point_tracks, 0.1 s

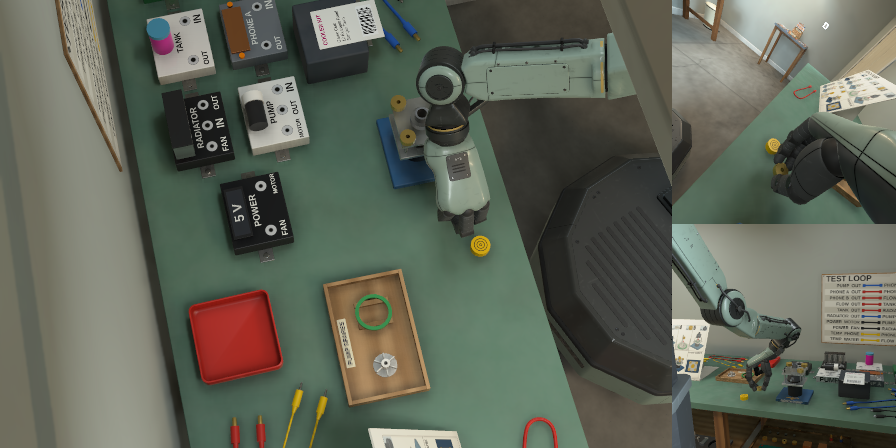R 203 -28 1658, -1 35 94, 25 91 -34, 15, tips 19 39 149, 31 72 150, 8 74 150, -13 52 67. Base. Camera 1591, 1 -35 -94
0: (469.0, 177.0, 1.545)
1: (456.3, 196.4, 1.664)
2: (462.5, 215.9, 1.652)
3: (0.019, 0.039, 0.149)
4: (0.031, 0.072, 0.150)
5: (0.008, 0.074, 0.150)
6: (-0.013, 0.052, 0.067)
base: (0.000, 0.000, 0.000)

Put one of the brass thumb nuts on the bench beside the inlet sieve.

0: (468.0, 180.4, 1.558)
1: (456.5, 203.4, 1.673)
2: (460.1, 214.6, 1.667)
3: (0.021, 0.051, 0.145)
4: (0.030, 0.066, 0.148)
5: (0.008, 0.069, 0.148)
